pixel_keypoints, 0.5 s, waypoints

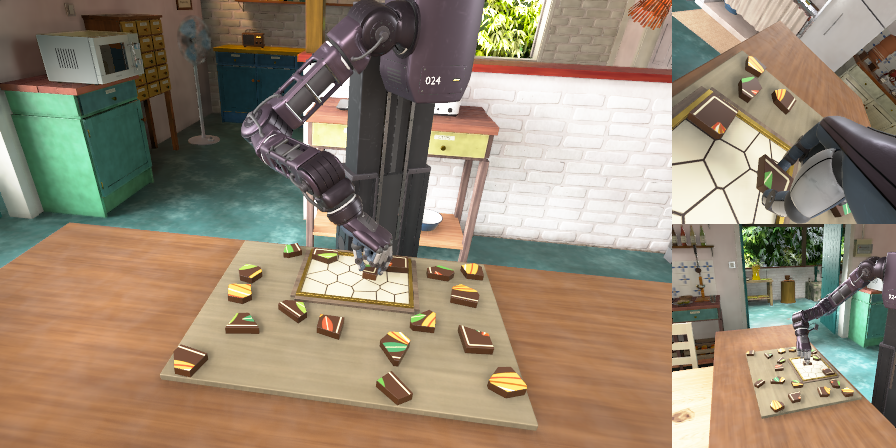R 66 81 758, -4 88 48, 96 17 -22, 12, tips 13 23 104, 12 56 105, 6 37 53, -8 34 48, -18 34 44. Base. Camera 497, 4 -88 -48

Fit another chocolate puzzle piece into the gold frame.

R574501477560585476571587483t501512497i502489497m500500500r500500500l500500500 B500500500
